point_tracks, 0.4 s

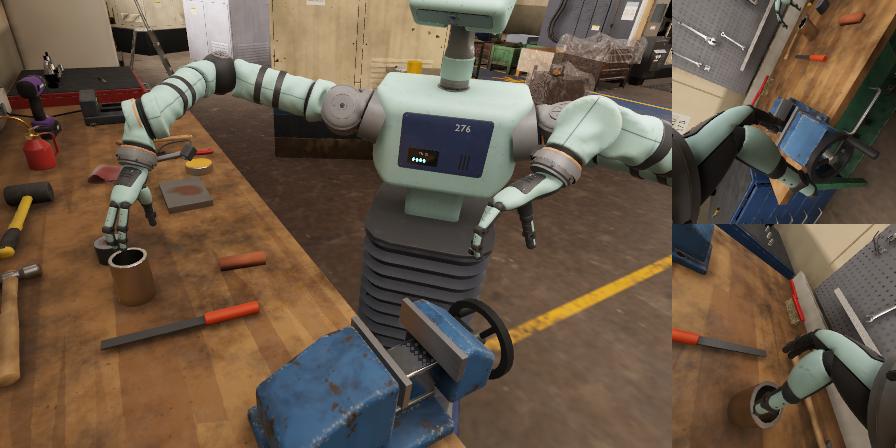R -354 14 719, -4 87 48, -22 46 -86, 76, tips 13 -5 105, 17 84 105, 3 84 106. L 250 33 600, -2 94 33, 95 -9 29, 81, tips 13 10 103, 18 -89 104, 3 -90 105. Camera 1430, 4 -86 -50
0: (122.0, 167.6, 0.661)
1: (152.6, 218.8, 0.760)
2: (118.1, 244.7, 0.678)
3: (0.013, -0.005, 0.105)
4: (0.017, 0.084, 0.105)
5: (0.003, 0.084, 0.106)
10: (516.3, 165.3, 0.560)
11: (530.4, 241.9, 0.615)
12: (474.1, 248.9, 0.585)
13: (0.013, 0.010, 0.103)
14: (0.018, -0.089, 0.104)
15: (0.003, -0.090, 0.105)

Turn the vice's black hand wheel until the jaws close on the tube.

0: (113.6, 175.1, 0.677)
1: (145.7, 224.0, 0.777)
2: (108.4, 251.1, 0.691)
3: (0.013, -0.011, 0.103)
4: (0.017, 0.089, 0.104)
5: (0.003, 0.090, 0.105)
10: (516.5, 165.4, 0.560)
11: (530.6, 242.0, 0.615)
12: (474.3, 249.0, 0.585)
